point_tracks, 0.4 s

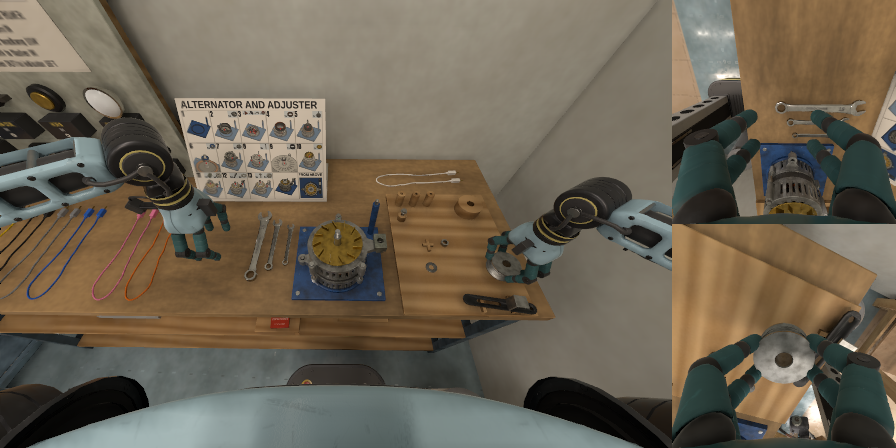R 400 94 546, 0 57 82, 37 76 -53, 44, tips 19 -30 130, 19 30 131, -19 30 131, -19 -30 131. L -258 34 485, 0 58 82, 1 -82 58, 55, tips 19 35 132, 19 -36 131, -19 -35 131, -19 35 131. Base. Head 0 54. Camera 578, 0 -58 -81
0: (542.7, 235.8, 0.448)
1: (495.3, 251.7, 0.563)
2: (516.0, 274.8, 0.529)
3: (0.019, -0.030, 0.130)
4: (0.019, 0.030, 0.131)
5: (-0.019, 0.030, 0.131)
6: (-0.019, -0.030, 0.131)
10: (179.6, 201.6, 0.387)
11: (216.4, 224.4, 0.507)
12: (205.1, 255.2, 0.463)
13: (0.019, 0.035, 0.132)
14: (0.019, -0.036, 0.131)
15: (-0.019, -0.035, 0.131)
16: (-0.019, 0.035, 0.131)
base: (0.000, 0.000, 0.000)
head: (0.001, 0.950)

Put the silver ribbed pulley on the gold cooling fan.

0: (550.0, 230.8, 0.433)
1: (502.1, 250.8, 0.545)
2: (518.7, 268.8, 0.519)
3: (0.018, -0.011, 0.125)
4: (0.019, -0.001, 0.119)
5: (-0.019, 0.000, 0.120)
6: (-0.019, 0.001, 0.119)
10: (179.5, 201.7, 0.387)
11: (216.3, 224.5, 0.506)
12: (205.1, 255.2, 0.464)
13: (0.019, 0.036, 0.131)
14: (0.019, -0.035, 0.131)
16: (-0.019, 0.034, 0.131)
head: (0.000, 0.950)
